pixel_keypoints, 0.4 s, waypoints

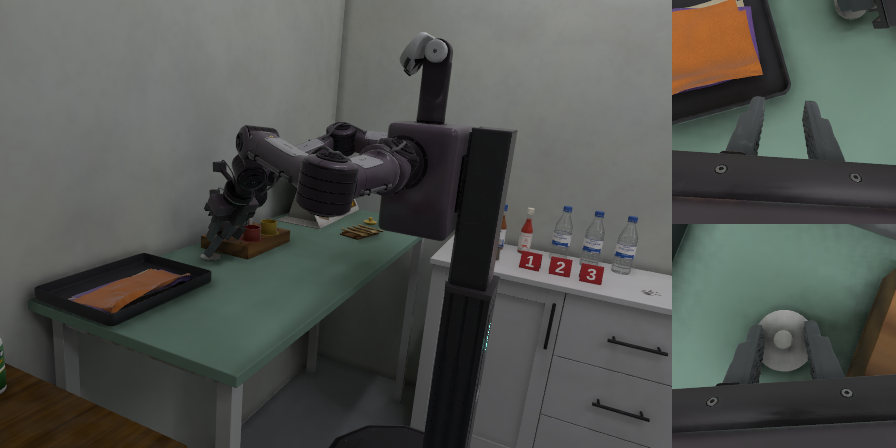R -363 76 1436, -61 77 19, -1 -25 97, 34. L -285 25 1204, -46 68 57, 70 -12 70, 33. Base. Camera 489, 8 -96 -25

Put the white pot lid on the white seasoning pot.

R398490500374539512376536489 L399462500 B500500500
